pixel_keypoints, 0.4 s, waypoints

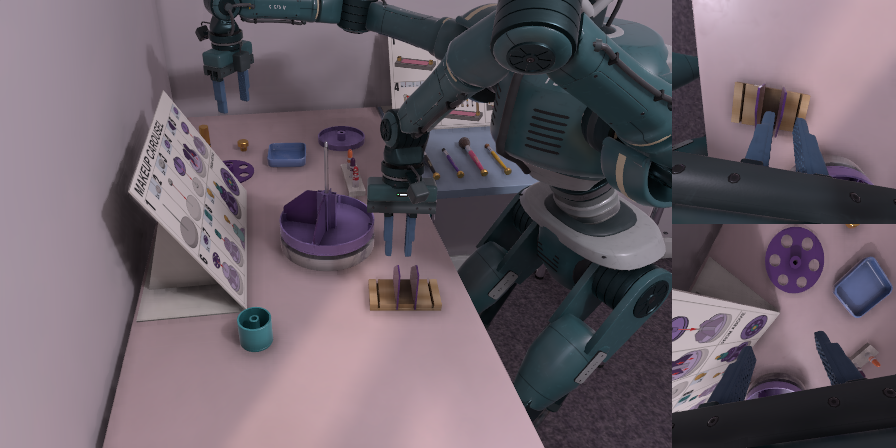R -226 -271 1230, 1 82 58, 50 -50 70, 66. L 106 41 954, -1 91 41, -100 -3 4, 22. Base. Camera 1441, 0 -83 -56

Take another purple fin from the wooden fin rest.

R391235500 L562470527548564525571565526 B500500500
